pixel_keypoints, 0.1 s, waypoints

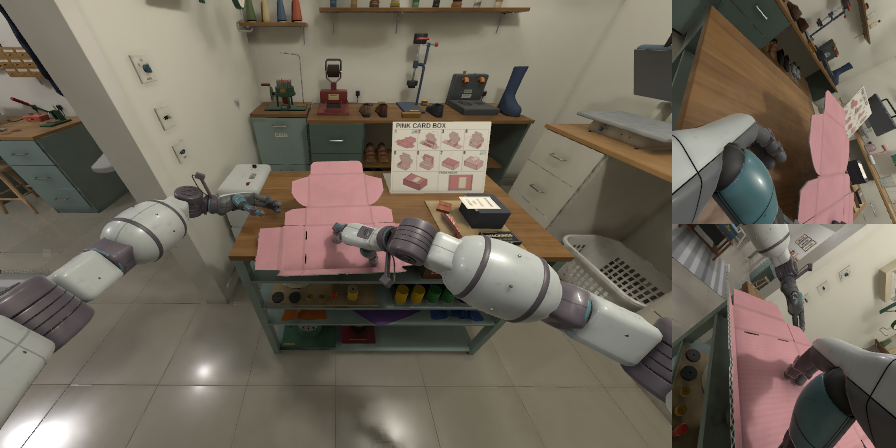R 58 79 711, 0 38 92, -83 -51 21, 119, tips 20 -14 152, 30 126 155, 6 128 155. L -240 -53 794, 92 32 -20, -30 28 -91, 86, tips 21 -5 153, 30 -111 155, 6 -112 154. Base. Head 0 40. Camera 1363, 0 -77 -64

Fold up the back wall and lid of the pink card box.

R522519513534553515500521509t501502501i500501500m500500500 L425461509447482517460473504t500500500i500500500m500500500 B500500500 E503500
